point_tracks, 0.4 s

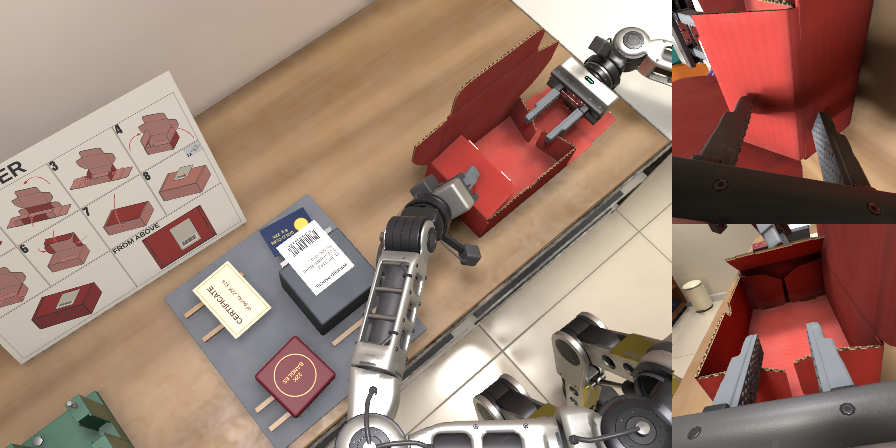R 353 -168 1146, -75 65 -9, -65 -71 28, 38. L 197 -67 1085, 45 -42 78, -68 41 61, 52. Camera 1059, 1 -39 -92
0: (590.6, 80.8, 1.157)
1: (553.0, 136.4, 1.138)
2: (528.1, 113.7, 1.154)
10: (430.7, 211.8, 0.991)
11: (438.8, 191.4, 1.107)
12: (473.8, 171.5, 1.063)

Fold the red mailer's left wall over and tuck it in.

0: (587.5, 85.6, 1.173)
1: (550.2, 141.6, 1.157)
2: (524.8, 118.6, 1.176)
10: (464.8, 195.7, 0.981)
11: (438.4, 188.3, 1.103)
12: (476.9, 165.5, 1.087)
